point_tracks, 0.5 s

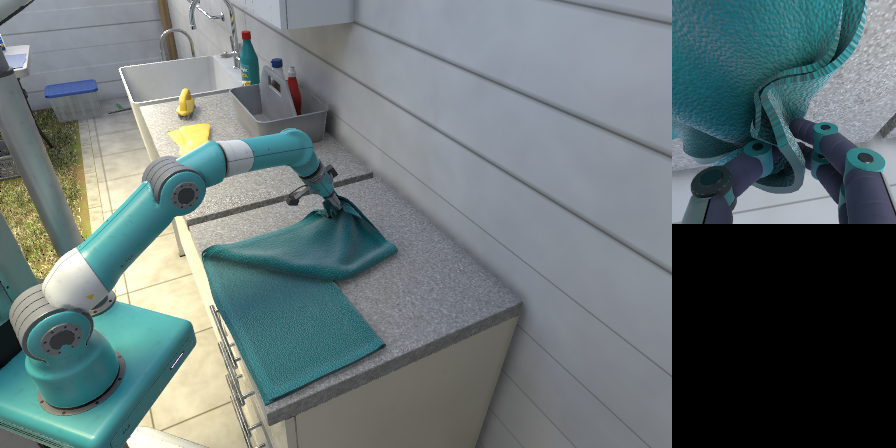R 2 -50 1132, 40 49 78, -48 -61 63, 1, tips 0 -6 123, 10 10 124, -10 9 124. Camera 1578, 0 -81 -58
0: (314.7, 175.4, 1.039)
1: (337.9, 205.5, 1.126)
2: (333.8, 200.4, 1.139)
3: (0.000, -0.006, 0.123)
4: (0.010, 0.010, 0.124)
5: (-0.010, 0.009, 0.124)

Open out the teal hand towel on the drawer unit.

0: (289.5, 162.1, 1.118)
1: (314.0, 182.3, 1.217)
2: (310.3, 177.3, 1.227)
3: (0.000, 0.026, 0.101)
4: (0.010, -0.014, 0.110)
5: (-0.010, -0.016, 0.110)
